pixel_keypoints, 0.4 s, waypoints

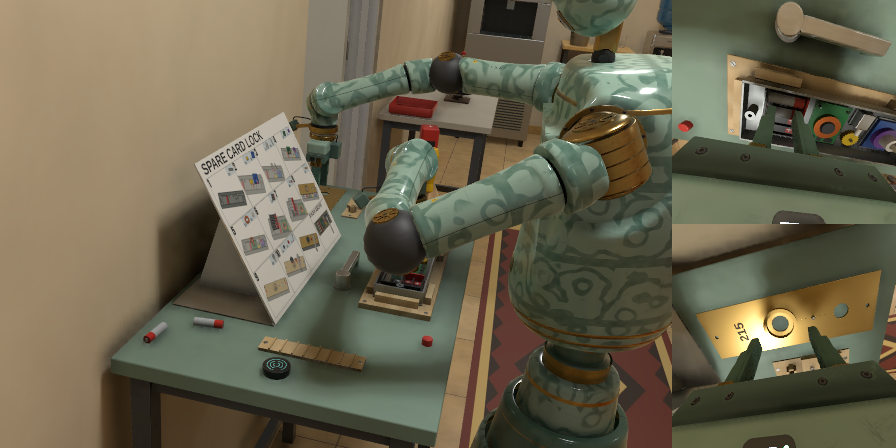R -42 -95 1710, -8 92 39, 24 -36 90, 66. L 118 85 1319, -8 93 37, 25 -34 91, 24. Base. Camera 613, 8 -92 -37

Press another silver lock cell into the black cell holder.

R486370500477449500486433500 L569487504563568503559582503 B500500500
